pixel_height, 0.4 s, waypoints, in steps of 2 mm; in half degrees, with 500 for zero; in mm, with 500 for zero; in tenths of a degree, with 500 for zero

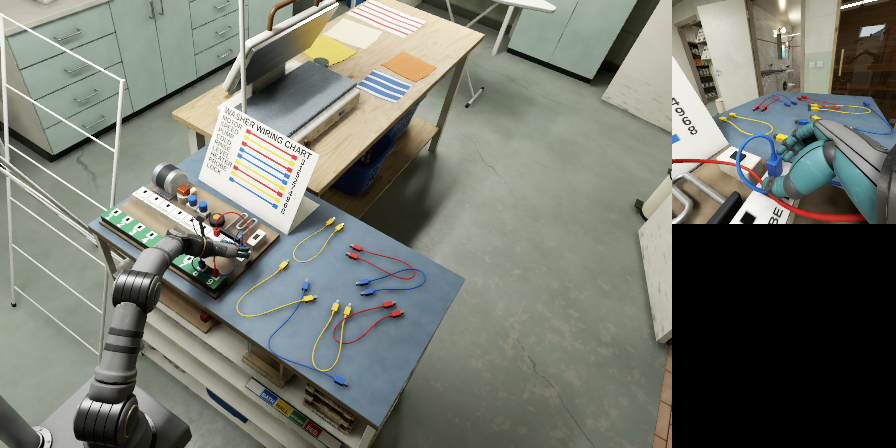R -160 1185 959, 36 66 66, 90 -5 -44, 32, tips 13 16 105, 18 61 105, 3 61 106. Base. Camera 2156, 9 73 68, 99 -12 0

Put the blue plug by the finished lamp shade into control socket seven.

R236245506499498497498t500502500i500500500m500500500 B500500500
